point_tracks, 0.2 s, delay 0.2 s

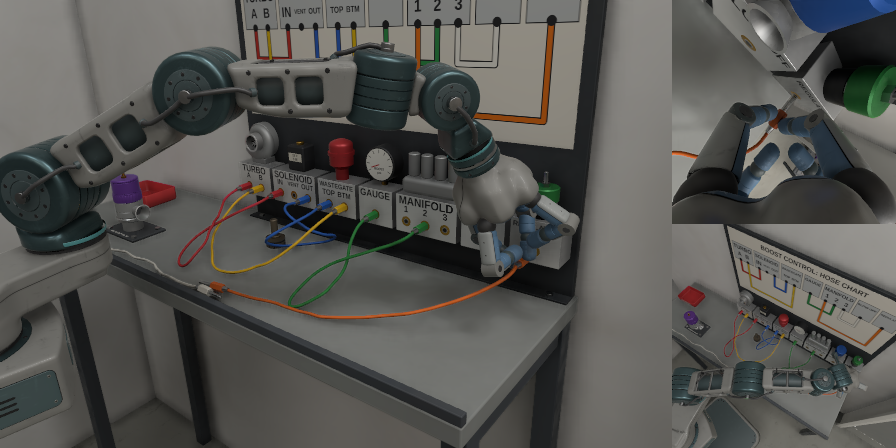R 261 42 773, 53 74 43, 68 -7 -73, 27, tips 0 -25 162, 3 0 152, 0 20 124, -21 0 124. Base. Camera 431, -5 -93 -36
0: (490.3, 186.8, 0.722)
1: (510.7, 254.2, 0.790)
2: (542.3, 253.3, 0.756)
3: (0.000, -0.025, 0.162)
4: (0.003, 0.000, 0.152)
5: (0.000, 0.020, 0.124)
6: (-0.021, 0.000, 0.124)
base: (0.000, 0.000, 0.000)

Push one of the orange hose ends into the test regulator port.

0: (490.9, 185.7, 0.725)
1: (516.2, 253.0, 0.787)
2: (537.9, 252.2, 0.764)
3: (0.000, -0.013, 0.157)
4: (0.001, 0.000, 0.151)
5: (0.000, 0.021, 0.125)
6: (-0.020, 0.000, 0.124)
